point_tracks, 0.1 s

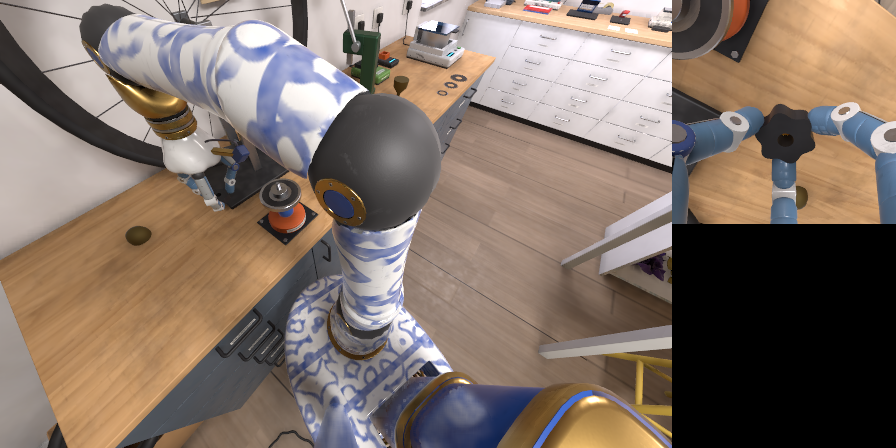R -245 -61 467, -1 57 82, -63 63 -45, 32, tips 0 -24 146, 22 14 146, -20 11 146. Base. Camera 554, 0 -56 -83
0: (186.9, 144.4, 0.368)
1: (228.1, 186.8, 0.478)
2: (206.3, 201.3, 0.455)
3: (0.000, -0.024, 0.146)
4: (0.022, 0.014, 0.146)
5: (-0.020, 0.011, 0.146)
base: (0.000, 0.000, 0.000)

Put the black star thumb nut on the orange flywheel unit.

0: (219.9, 130.4, 0.388)
1: (248.2, 174.9, 0.496)
2: (237.4, 186.3, 0.477)
3: (0.000, -0.006, 0.138)
4: (-0.001, -0.001, 0.133)
5: (0.002, -0.001, 0.133)
